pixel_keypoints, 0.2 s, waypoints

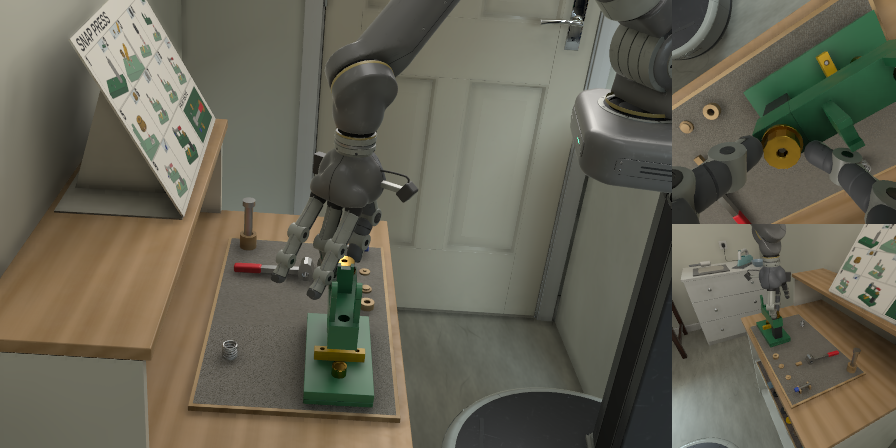R 13 50 1261, -8 89 46, -57 34 -75, 35, tips 0 -30 176, 30 119 162, 0 28 178, -30 122 159. Camera 1546, 7 -88 -46

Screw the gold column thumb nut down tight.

R514440500517538498498557501t500502500i500504496m500498500r500503498
